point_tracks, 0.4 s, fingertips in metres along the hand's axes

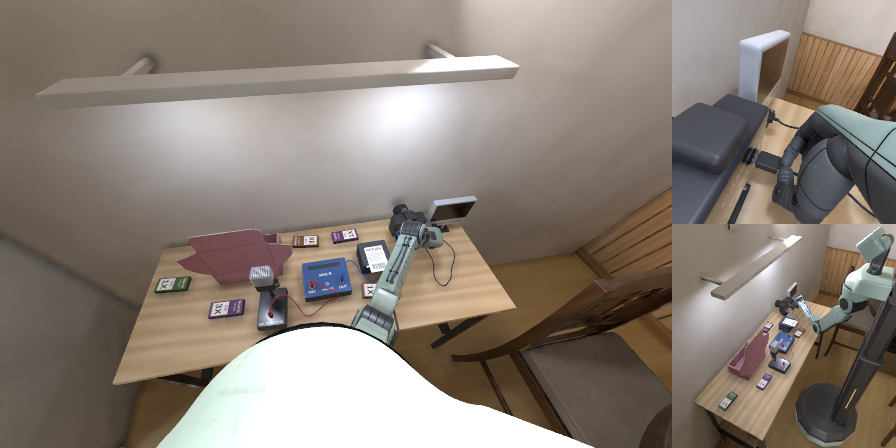R 369 72 976, -4 33 94, 99 -9 7, 0, tips 21 46 127, 25 63 130, 8 53 76, -13 50 68. Base. Camera 852, 0 -64 -77
0: (431.8, 231.5, 0.863)
1: (417.4, 239.7, 0.975)
2: (421.8, 239.3, 0.977)
3 thumb: (0.021, 0.046, 0.127)
4 index: (0.025, 0.063, 0.130)
5 middle: (0.008, 0.053, 0.076)
6 ring: (-0.013, 0.050, 0.068)
base: (0.000, 0.000, 0.000)

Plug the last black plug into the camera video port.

0: (428.3, 227.6, 0.873)
1: (414.8, 236.0, 0.986)
2: (419.3, 235.8, 0.987)
3 thumb: (0.026, 0.070, 0.113)
4 index: (0.030, 0.040, 0.114)
5 middle: (0.008, 0.055, 0.076)
6 ring: (-0.013, 0.051, 0.068)
base: (0.000, 0.000, -0.001)
